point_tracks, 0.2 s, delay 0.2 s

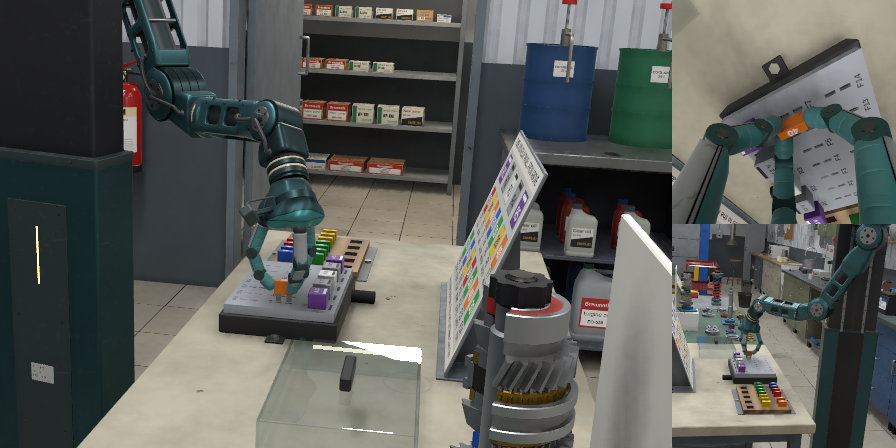R -70 88 1270, -3 97 24, -39 -23 89, 18, tips 0 -11 152, 25 14 151, -10 6 153. Base. Camera 480, 5 -97 -25
0: (289.8, 203.9, 1.241)
1: (293.0, 284.9, 1.253)
2: (284.7, 277.5, 1.287)
3: (0.000, -0.011, 0.152)
4: (0.025, 0.014, 0.151)
5: (-0.010, 0.006, 0.153)
base: (0.000, 0.000, 0.000)

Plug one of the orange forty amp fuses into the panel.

0: (288.2, 210.4, 1.243)
1: (290.8, 289.6, 1.262)
2: (285.8, 285.3, 1.282)
3: (-0.001, 0.007, 0.142)
4: (0.007, 0.004, 0.143)
5: (0.011, -0.011, 0.137)
